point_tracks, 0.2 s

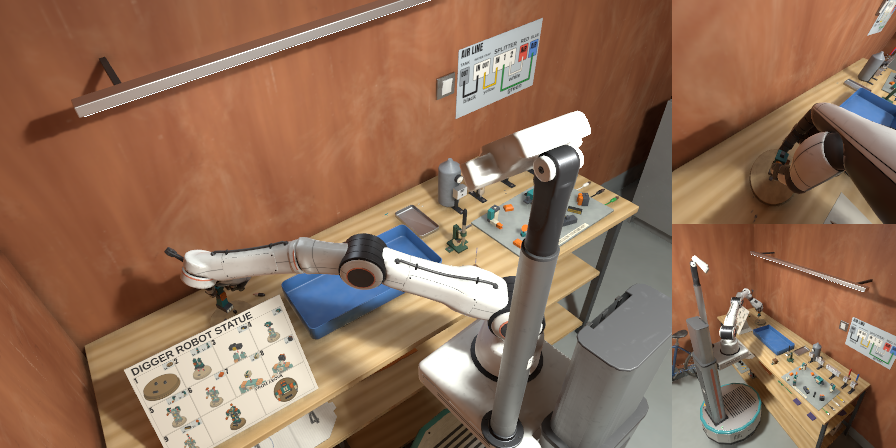R -355 195 1479, -29 64 71, 53 -51 68, 7, tips 23 47 176, 23 85 178, 9 64 89, -14 61 80, -31 59 72. Base. Camera 1251, -12 -75 -65
0: (222.8, 264.4, 1.394)
1: (214.4, 290.2, 1.470)
2: (220.5, 285.0, 1.488)
3: (0.023, 0.047, 0.176)
4: (0.023, 0.085, 0.178)
5: (0.009, 0.064, 0.089)
6: (-0.014, 0.061, 0.080)
7: (-0.031, 0.059, 0.072)
base: (0.000, 0.000, 0.000)

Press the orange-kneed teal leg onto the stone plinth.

0: (221.2, 274.1, 1.414)
1: (213.3, 298.1, 1.492)
2: (217.8, 294.2, 1.506)
3: (0.026, 0.066, 0.170)
4: (0.026, 0.065, 0.171)
6: (-0.014, 0.060, 0.080)
7: (-0.030, 0.059, 0.073)
